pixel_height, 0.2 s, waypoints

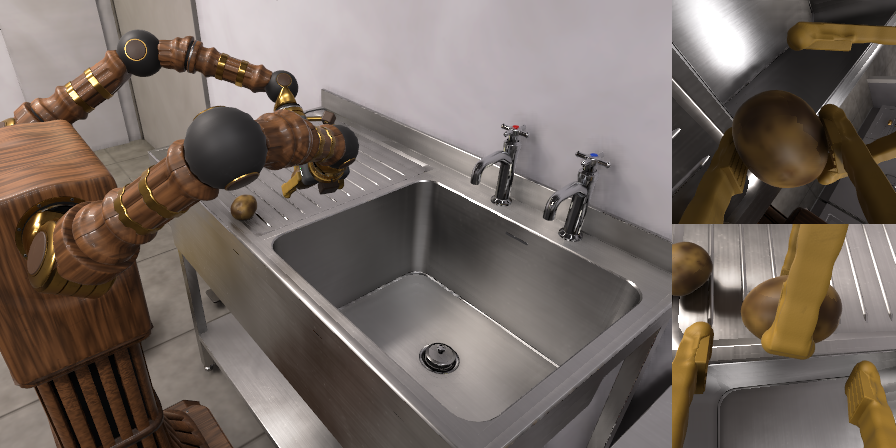R -49 500 924, -24 71 66, 94 0 33, 99. L -66 499 961, 26 71 -65, 27 -70 -66, 52. Camera 889, 0 54 84, 100 0 0

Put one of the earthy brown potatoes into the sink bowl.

R305176389501496500500 L305176390499500499491
